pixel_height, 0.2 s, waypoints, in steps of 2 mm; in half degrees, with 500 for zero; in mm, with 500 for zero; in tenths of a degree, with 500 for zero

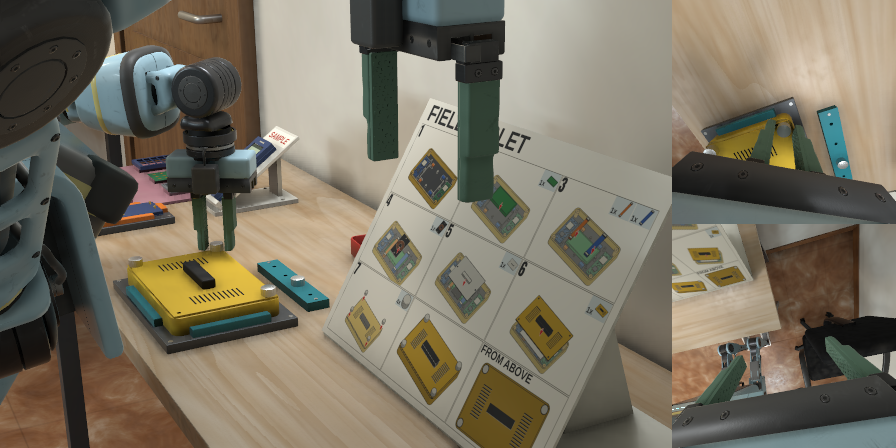R 52 182 696, 0 100 -1, 42 -1 -91, 110. L -178 471 1413, -1 100 0, 99 1 -14, 25. Base. Camera 1283, -1 31 95, 100 3 0

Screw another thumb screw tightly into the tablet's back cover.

R425159551 L215239406501445500500
